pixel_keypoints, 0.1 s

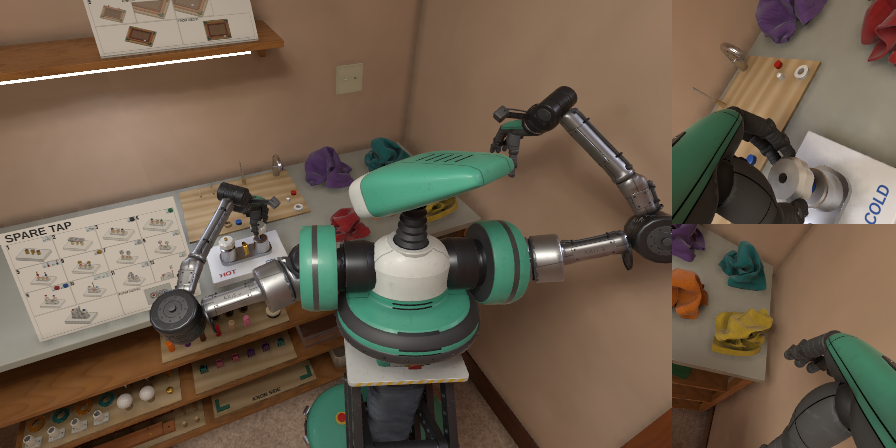R 433 -166 1005, 0 75 66, -5 -66 75, 96, tips 15 -12 123, 21 106 124, 4 106 125, -13 107 122, -28 104 102. L -236 5 1191, -3 75 66, -16 65 -74, 39, tips 15 -18 124, 24 -71 125, 6 -72 125, -10 -42 56, -22 -42 51. Base. Camera 920, 0 -75 -66

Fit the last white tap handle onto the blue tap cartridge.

R679339500t500500500 L420460509421513513426500504t501482496i499508499m501510497r500499500l500500500 B500500500
